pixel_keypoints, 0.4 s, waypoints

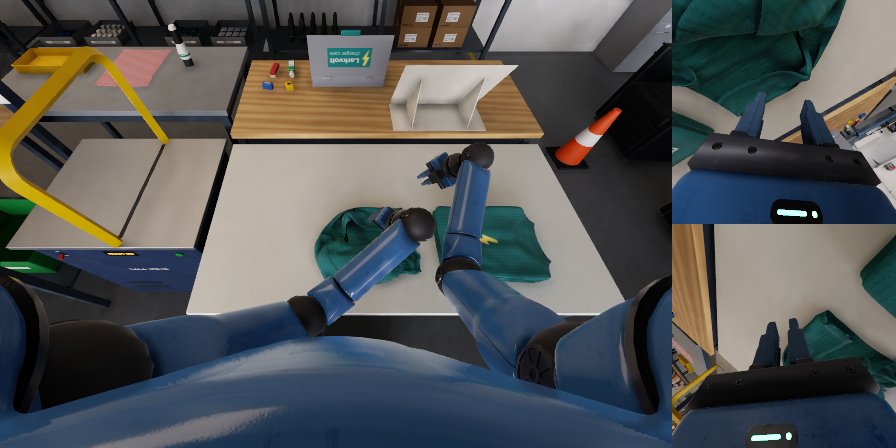R 300 -155 871, -28 7 96, 56 82 10, 16. L 130 1 782, -22 0 98, -76 -62 -17, 50. Base. Head 0 60. Camera 846, 0 -50 -87

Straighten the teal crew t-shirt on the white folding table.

R602423511579434513583444509 L548513493522511494542525492 B500500500
